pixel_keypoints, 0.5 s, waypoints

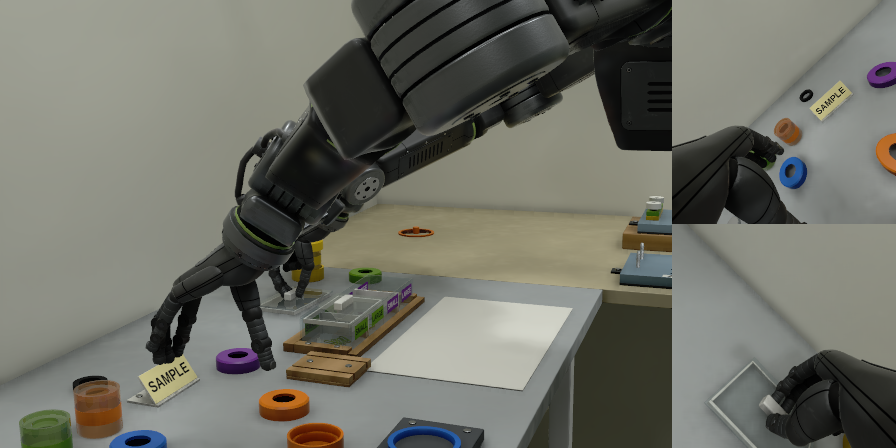R -64 98 1363, 3 98 20, -93 -5 37, 7, tips 13 29 104, 20 50 105, 5 49 105, -8 33 53, -17 33 48. L -109 122 854, 3 98 20, 92 5 -39, 81, tips 13 10 103, 18 -89 104, 3 -90 105, -11 -90 102, -24 -88 86. Camera 385, -3 -98 -20

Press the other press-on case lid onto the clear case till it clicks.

R452431493462551494449549492t501516494i499493498m500492497r500500497l500500497 L376505500431701500338684500
